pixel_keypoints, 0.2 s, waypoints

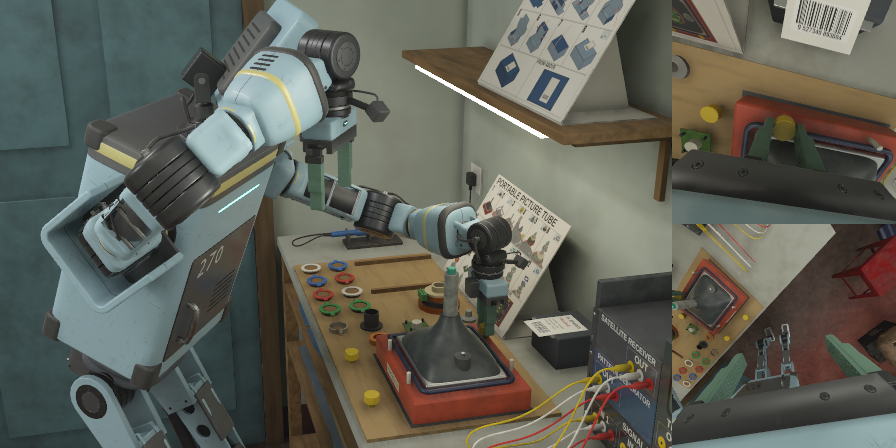R -7 -52 1312, 2 94 34, -34 33 -88, 110. L 322 220 1828, 2 94 34, 21 32 -92, 29. Base. Camera 926, -2 -94 -34

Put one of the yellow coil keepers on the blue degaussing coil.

R493334500 L650576501653662497641643504
